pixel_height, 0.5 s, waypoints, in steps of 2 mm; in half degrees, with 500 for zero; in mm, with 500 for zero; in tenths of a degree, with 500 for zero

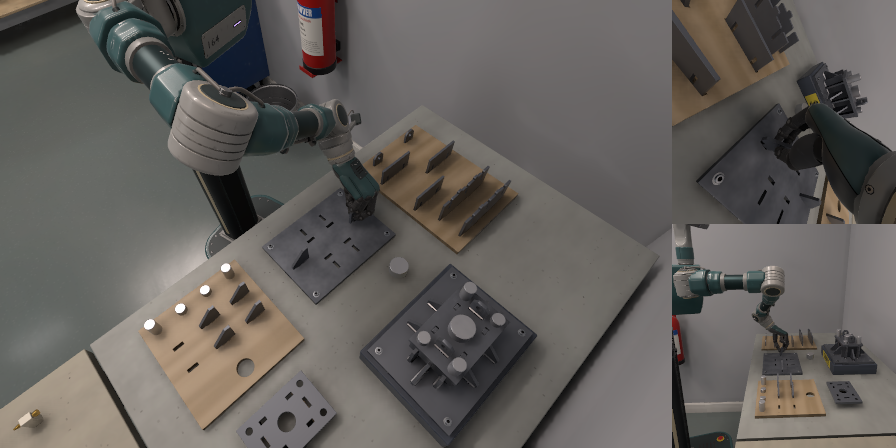R 30 743 504, -18 95 -25, 84 2 -54, 1, tips 15 38 124, 23 54 125, 6 54 125, -10 43 56, -22 42 51. Base. Camera 1641, -2 84 53, 100 2 0

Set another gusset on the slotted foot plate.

R355210449493518500499t497517493i499492497m499491495r500500500l501499501
